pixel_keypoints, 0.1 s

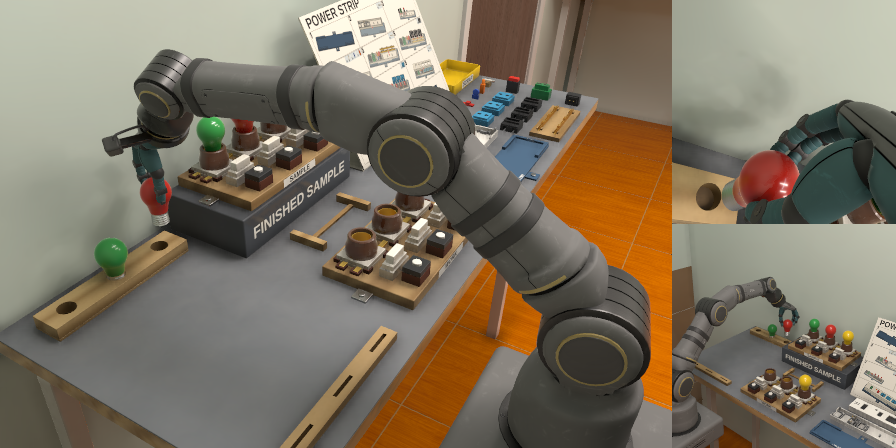R -261 -52 918, 0 84 55, -52 -47 71, 37, tips 13 14 105, 20 64 105, 5 64 105. Base. Camera 578, 0 -84 -54

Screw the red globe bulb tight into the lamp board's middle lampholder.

R341294487362421496343408478t501516497i499492499m500491498 B500500500
